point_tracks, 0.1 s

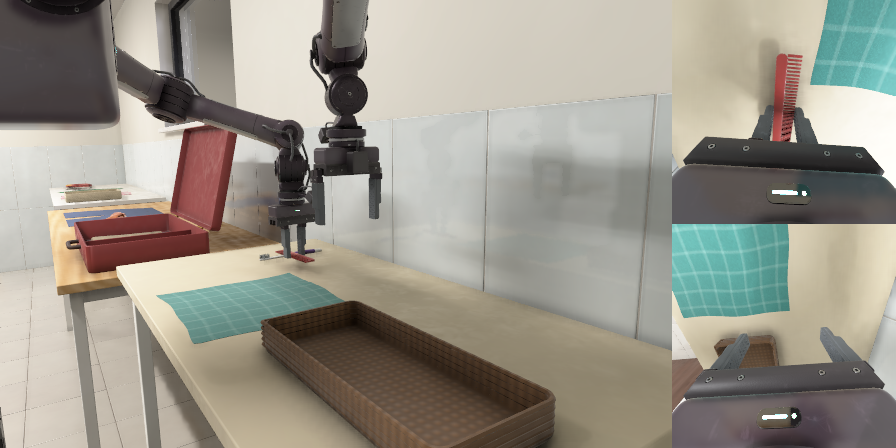R 22 -16 869, 2 99 16, 86 -10 50, 103. L -104 70 1200, 3 99 16, -82 12 -56, 29. Base. Camera 302, -3 -99 -16
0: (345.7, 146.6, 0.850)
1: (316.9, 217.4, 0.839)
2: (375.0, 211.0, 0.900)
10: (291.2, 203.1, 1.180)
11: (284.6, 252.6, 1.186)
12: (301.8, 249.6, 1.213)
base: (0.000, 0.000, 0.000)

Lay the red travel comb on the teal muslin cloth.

0: (345.0, 145.9, 0.850)
1: (324.6, 215.8, 0.846)
2: (367.1, 211.2, 0.891)
10: (288.4, 197.2, 1.135)
11: (286.8, 247.8, 1.149)
12: (294.3, 246.6, 1.160)
